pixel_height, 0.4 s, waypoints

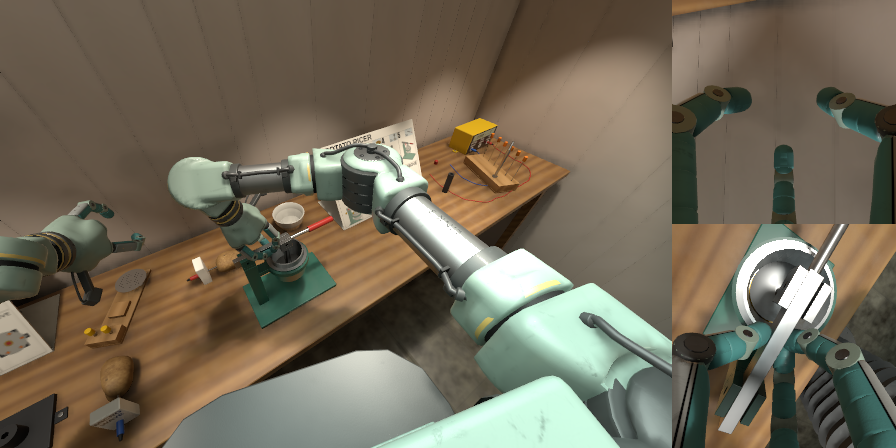R -158 469 379, 28 94 20, 60 -1 -80, 6, tips 0 -20 146, 5 4 148, -6 4 147. L -446 376 344, -25 58 77, -72 42 -55, 58, tips 0 37 147, 32 -18 147, -32 -19 147. Base. Head -17 45. Camera 683, 0 71 70, 100 0 0

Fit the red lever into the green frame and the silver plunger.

R268248213500500500494t500503498i495496496m506497496 L113232306500500500501t500500500i500500500m501500500 B500500500 E501500
